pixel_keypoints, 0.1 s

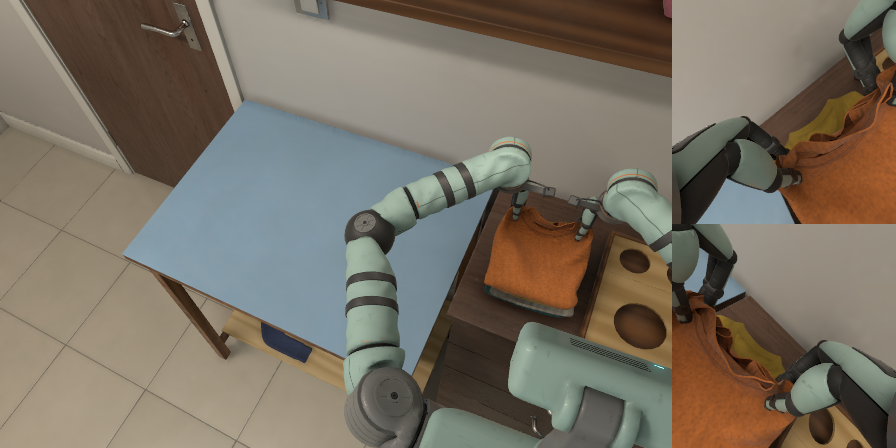R 500 17 1121, -17 72 67, 37 -58 72, 2, tips 12 28 106, 18 42 106, 1 42 106. L 386 -24 1160, 9 80 59, -44 56 -70, 2, tips 12 -30 105, 18 -44 106, 2 -44 106. Base. Camera 1125, -10 -55 -83

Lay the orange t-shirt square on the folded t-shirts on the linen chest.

R767445515739515514740509510t503527490i499485493m503492496 L685411514678486513679481510t503476490i498517492m502508496 B500500500
